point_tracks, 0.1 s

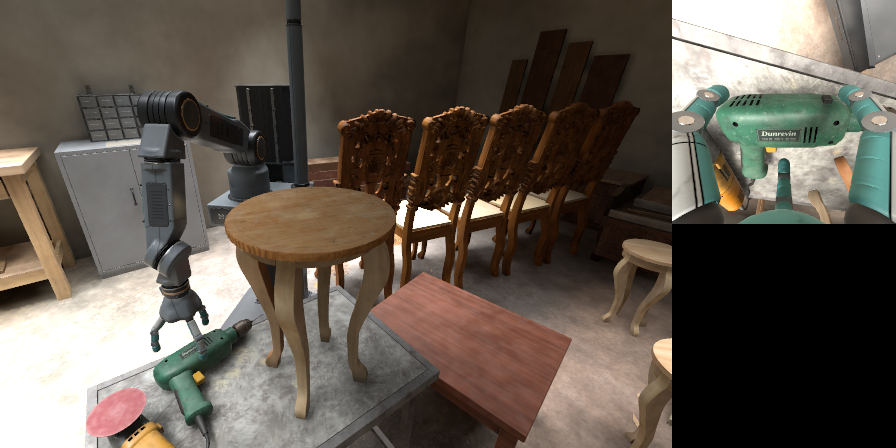R -382 301 815, 0 92 39, 95 -13 30, 132, tips 0 -74 147, 64 37 147, -64 37 147. Camera 1279, 0 -91 -41
0: (178.8, 301.1, 0.768)
1: (155.0, 346.1, 0.793)
2: (218.8, 332.3, 0.838)
3: (0.000, -0.074, 0.147)
4: (0.064, 0.037, 0.147)
5: (-0.064, 0.037, 0.147)

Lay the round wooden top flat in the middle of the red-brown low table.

0: (176.6, 281.7, 0.743)
1: (145.8, 333.0, 0.744)
2: (214.5, 320.6, 0.803)
4: (0.064, 0.037, 0.146)
